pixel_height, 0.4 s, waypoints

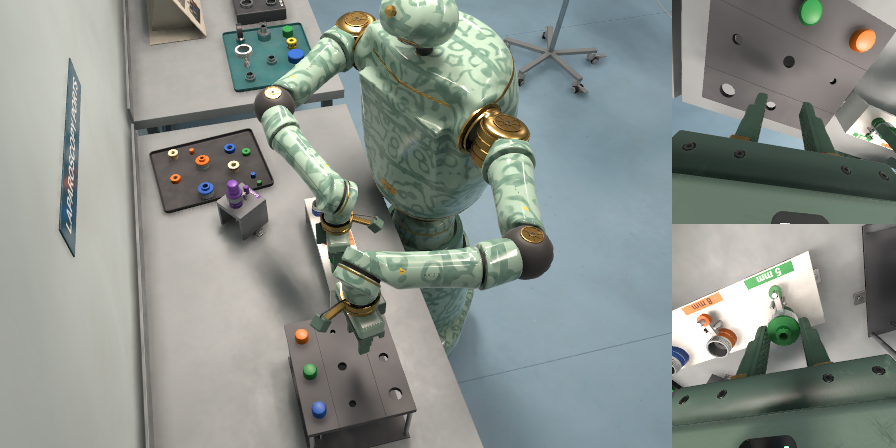R 1 1121 847, 0 100 1, 10 0 -99, 35. L 41 1023 587, 1 100 0, -39 0 92, 40. Base. Camera 1254, 0 76 65, 100 0 0

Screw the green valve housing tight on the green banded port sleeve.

R336258133500497498495 L358337231501500499500 B500500500
